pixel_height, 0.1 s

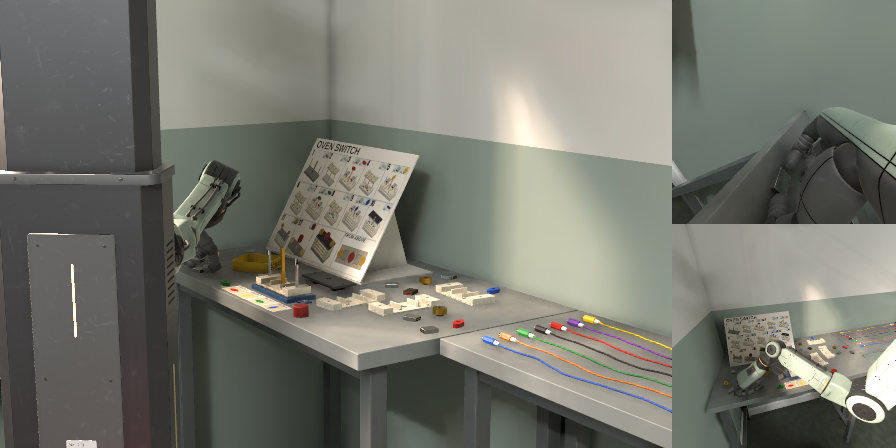R -303 542 2311, 18 96 23, -72 -4 70, 20, tips 22 29 128, 22 84 130, 8 52 89, -13 48 79. Base. Camera 545, 0 19 98, 100 0 0

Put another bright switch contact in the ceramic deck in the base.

R201269002500500500493t500505500i500495500m500500500r500500499
